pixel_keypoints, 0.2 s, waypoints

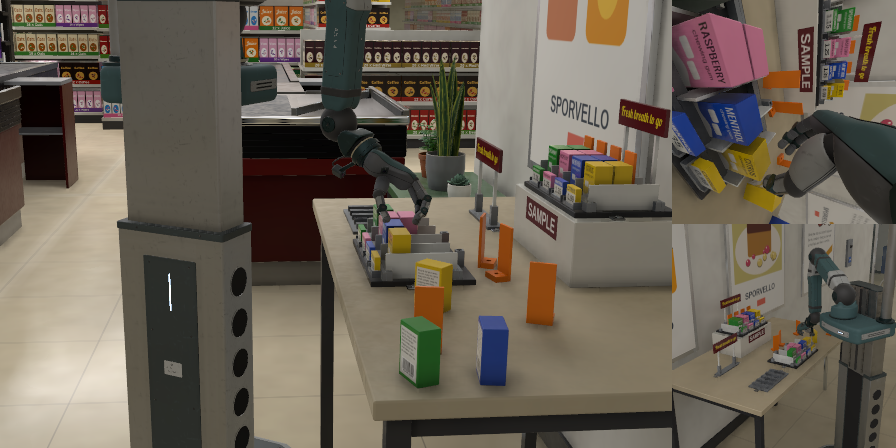R 127 -14 1662, 6 88 -48, 99 2 15, 44, tips 15 17 124, 21 76 125, 4 76 125. Base. Camera 1348, 1 -97 -24

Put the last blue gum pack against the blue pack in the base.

R566394503554466499583476506t499501500i500500500m500499500 B500500500
